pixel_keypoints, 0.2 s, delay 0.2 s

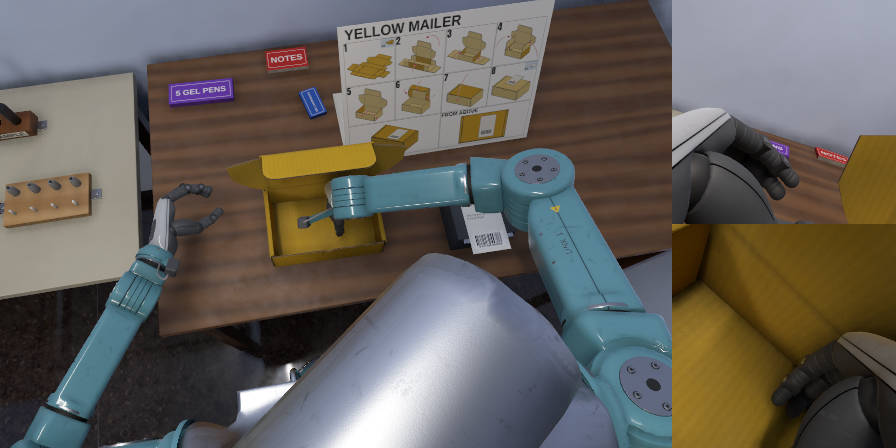R 3 -7 992, 2 60 80, -13 -79 60, 42, tips 15 19 124, 21 75 125, 4 76 126. L -238 -41 894, 73 -35 59, 53 84 -15, 30, tips 15 -24 124, 21 -69 126, 5 -69 125. Base. Camera 1736, 1 -34 -94

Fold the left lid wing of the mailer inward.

R500440514504518507499480514t500501500i500514501m501502501 L310491505376469503363444508t500500501i500500500m500500500 B500500500
